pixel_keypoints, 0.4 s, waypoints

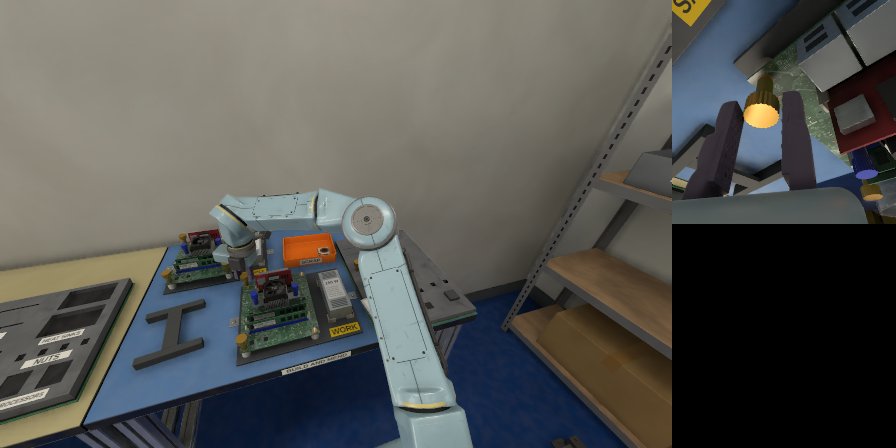R -241 144 674, 0 85 53, 98 11 -17, 30. Camera 527, 0 -85 -53

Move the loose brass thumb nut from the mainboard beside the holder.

R401524495406573502415580490
